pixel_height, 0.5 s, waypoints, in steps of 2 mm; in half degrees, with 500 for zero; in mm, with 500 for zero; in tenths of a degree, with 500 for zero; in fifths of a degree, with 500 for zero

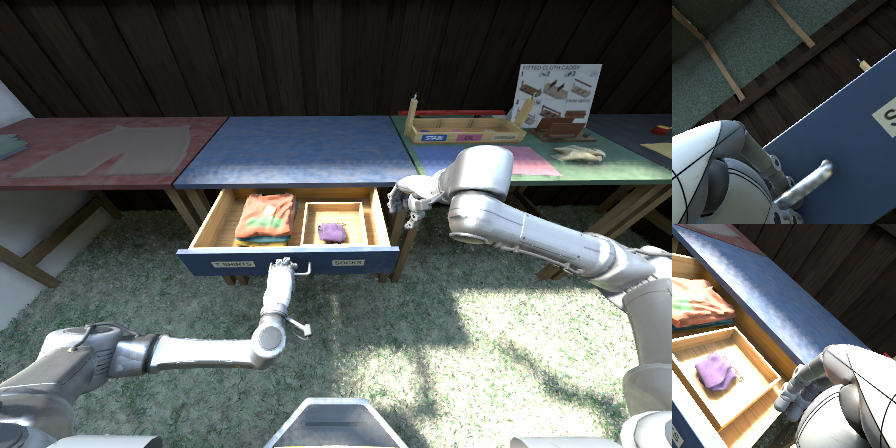R 166 389 414, -3 100 8, -34 -9 94, 43, tips 14 21 134, 25 80 135, 6 80 135, -12 81 132. L -136 594 389, 0 64 77, -1 77 -64, 1, tips 16 -39 135, 25 -56 136, 6 -56 134, -11 -58 132. Base. Head 0 45. Camera 1302, 0 71 70, 100 0 0

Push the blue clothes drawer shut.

R401215457500500500499t500501500 L293257354500500500499t504469487i497514492m500505497r500505500 E499500
